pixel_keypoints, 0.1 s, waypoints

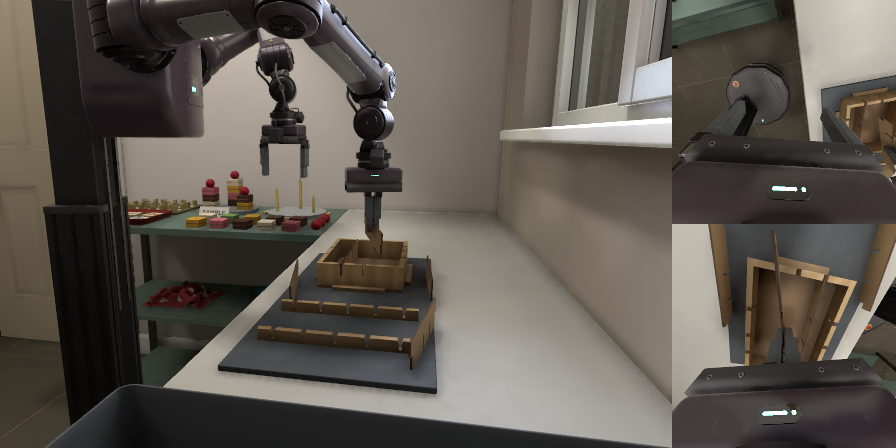R 76 4 919, 0 98 19, -100 2 -8, 2. L -136 -137 1169, -1 98 19, 89 9 -45, 110. Base. Camera 301, 0 -98 -19

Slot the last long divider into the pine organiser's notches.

R534425530537509527529509532 L447352500469423500428420501 B499500500
